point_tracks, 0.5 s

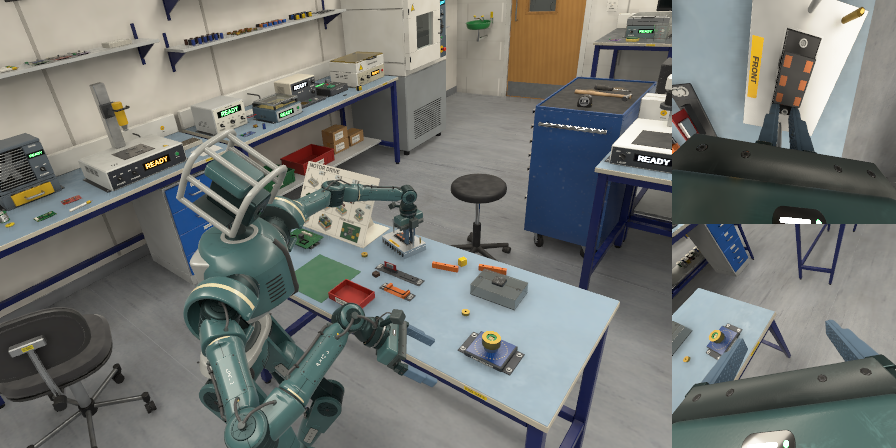R 208 303 1061, 87 47 14, -13 51 -85, 110. L 299 64 1936, 11 86 50, 87 -33 37, 15. Base. Camera 1883, -12 -86 -50
0: (382.0, 335.6, 1.045)
1: (427.3, 338.1, 1.117)
2: (429.2, 381.8, 1.006)
10: (407.4, 213.3, 1.876)
11: (412.0, 237.4, 1.942)
12: (405.0, 240.3, 1.929)
base: (0.000, 0.000, 0.000)

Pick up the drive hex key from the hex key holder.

0: (382.0, 335.5, 1.045)
1: (427.3, 338.0, 1.117)
2: (429.2, 381.8, 1.006)
10: (407.1, 207.2, 1.862)
11: (411.7, 231.7, 1.929)
12: (404.7, 234.6, 1.916)
